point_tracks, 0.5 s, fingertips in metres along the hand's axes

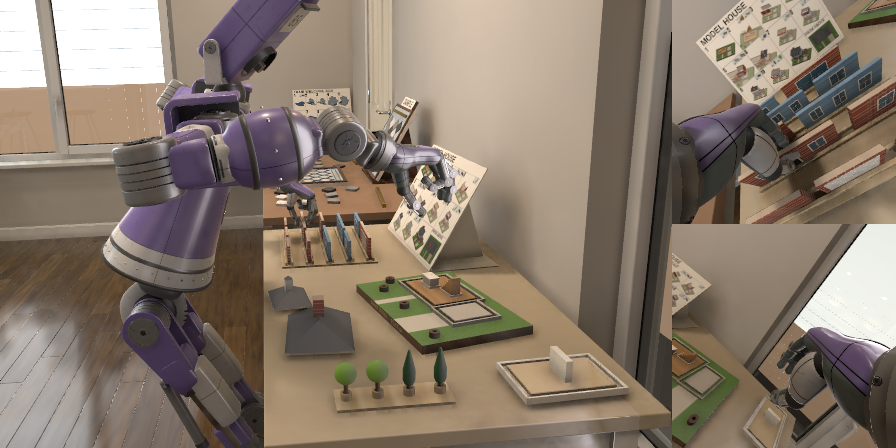R 163 -38 1147, 40 81 42, 80 -54 26, 34, tips 15 22 124, 24 71 126, 6 71 126, -10 40 66. L -99 -7 2016, 3 96 27, -99 6 -9, 11, tips 15 -31 124, 21 -57 126, 7 -57 125, -10 -41 62. Base. Camera 592, -2 -96 -27
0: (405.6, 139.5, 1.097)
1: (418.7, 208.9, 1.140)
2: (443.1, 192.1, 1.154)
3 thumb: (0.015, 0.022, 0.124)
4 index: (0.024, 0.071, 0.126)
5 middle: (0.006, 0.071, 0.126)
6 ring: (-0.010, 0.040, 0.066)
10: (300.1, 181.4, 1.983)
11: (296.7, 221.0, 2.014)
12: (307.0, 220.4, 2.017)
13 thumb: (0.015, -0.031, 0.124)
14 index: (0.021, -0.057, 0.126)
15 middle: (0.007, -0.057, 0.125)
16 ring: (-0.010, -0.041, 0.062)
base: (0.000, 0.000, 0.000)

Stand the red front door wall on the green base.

0: (405.5, 139.5, 1.096)
1: (418.7, 208.9, 1.140)
2: (443.0, 192.2, 1.154)
4 index: (0.024, 0.072, 0.126)
6 ring: (-0.010, 0.040, 0.065)
10: (298.9, 157.6, 1.964)
11: (297.3, 197.8, 1.996)
12: (304.1, 197.4, 1.998)
13 thumb: (0.019, -0.063, 0.111)
14 index: (0.020, -0.037, 0.117)
15 middle: (0.006, -0.044, 0.117)
16 ring: (-0.010, -0.042, 0.057)
